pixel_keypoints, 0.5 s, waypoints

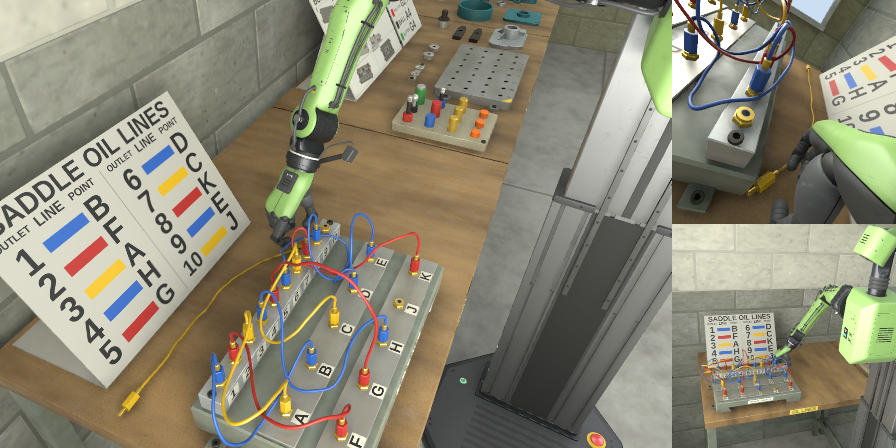R -76 23 1012, 9 73 68, -63 57 -52, 23, tips 17 21 106, 17 73 108, 6 44 74, -10 40 66. Base. Camera 706, 3 -76 -65

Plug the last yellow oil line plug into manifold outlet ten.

R464466515476529511459547506t500499500m500500500r500500500 B500500500
